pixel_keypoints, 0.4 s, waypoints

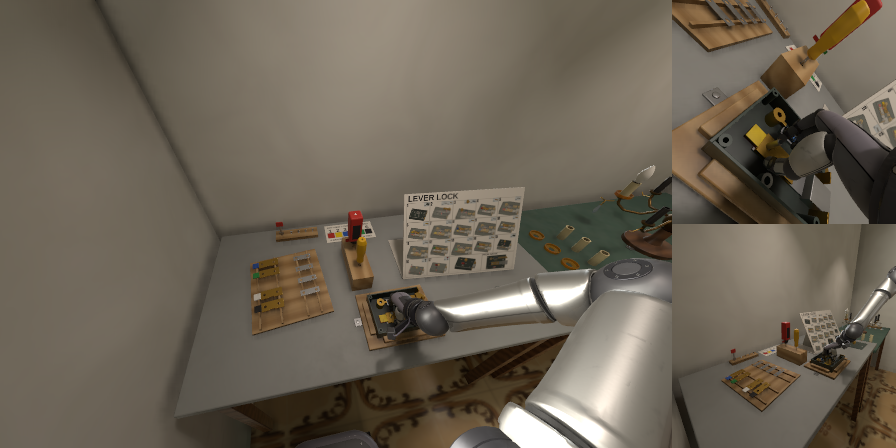R 173 270 668, -3 74 67, -18 -66 73, 15, tips 12 20 105, 12 59 106, 5 37 62, -8 34 54. Base. Camera 1510, 0 -73 -68

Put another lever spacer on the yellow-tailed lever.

R568593469561637467555617478t500499500i500500500m500500501r500500502 B500500500
